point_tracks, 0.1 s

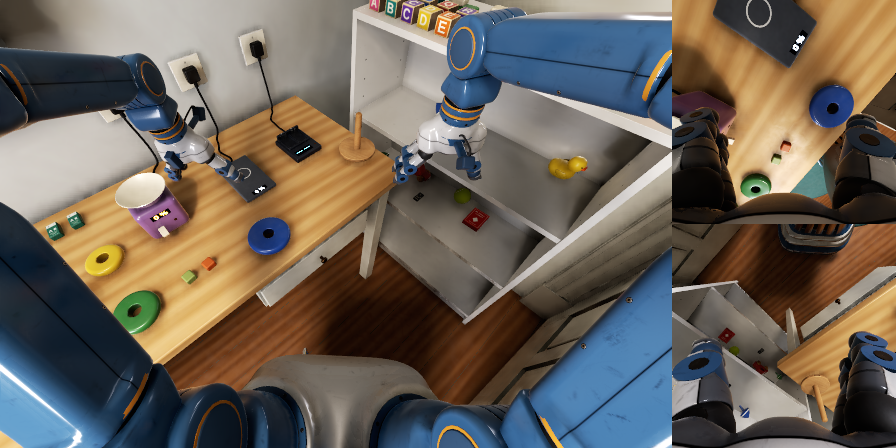R 191 -101 534, 1 57 82, -100 -3 4, 115, tips 0 -72 116, 15 70 117, -15 70 117. L -283 -114 615, 11 44 89, 98 13 -18, 115, tips 0 72 116, 15 -71 117, -15 -71 117. Camera 616, -1 -57 -82
0: (458.2, 112.7, 0.436)
1: (472.6, 170.1, 0.532)
2: (400.4, 168.5, 0.537)
3: (0.000, -0.072, 0.116)
4: (0.015, 0.070, 0.117)
5: (-0.015, 0.070, 0.117)
10: (170.0, 129.9, 0.508)
11: (232.7, 173.6, 0.603)
12: (177.4, 167.7, 0.627)
13: (0.000, 0.072, 0.116)
14: (0.015, -0.071, 0.117)
15: (-0.015, -0.071, 0.117)

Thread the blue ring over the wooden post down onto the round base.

0: (458.2, 112.8, 0.436)
1: (472.7, 170.1, 0.532)
2: (400.4, 168.5, 0.537)
10: (167.8, 141.6, 0.505)
11: (233.9, 181.5, 0.597)
12: (183.0, 171.4, 0.633)
